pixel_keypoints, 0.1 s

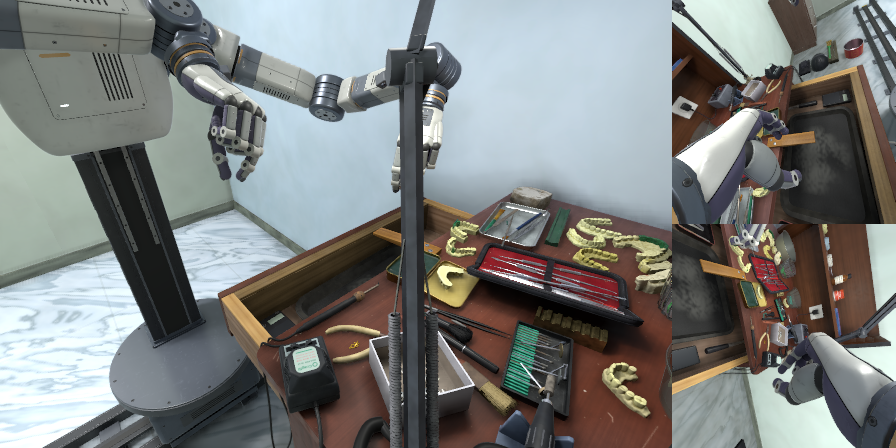R -142 -74 460, -8 100 4, 97 9 -24, 1, tips 16 34 124, 16 57 125, 6 43 74, -10 40 66, -22 39 59. L 137 -89 658, -4 86 51, 36 -46 81, 59, tips 15 -10 124, 24 -84 125, 7 -84 126, -10 -40 66, -21 -39 60. Base. Camera 1134, -4 -87 -49

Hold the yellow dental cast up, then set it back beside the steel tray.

R408303554393423537410425539t500498501i499504501m500500500r500500501l500500501 L582365481579444486565468485t500500500i500500500m500500500r500500499l501500499
